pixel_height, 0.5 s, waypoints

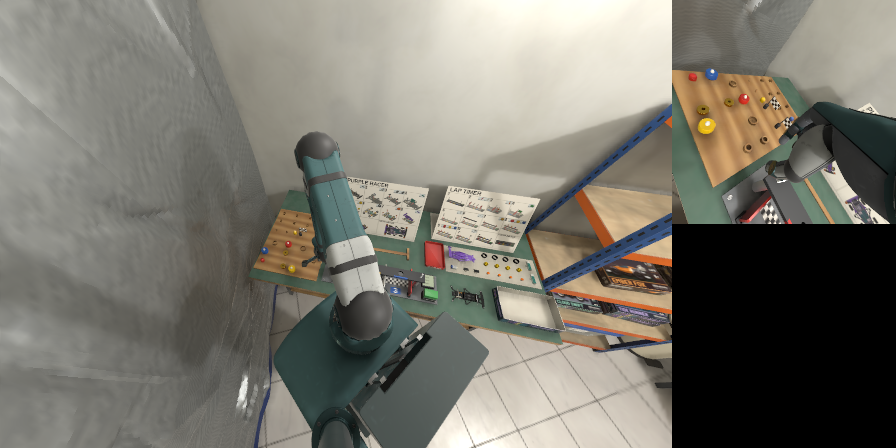R -78 870 477, -5 100 0, -25 -1 97, 18, tips 15 23 124, 16 69 125, 6 44 73. Base. Camera 1053, 0 81 59, 100 0 0

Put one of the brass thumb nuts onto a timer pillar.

R286251168496483511505t500497500i499504500m500500500 B500500500
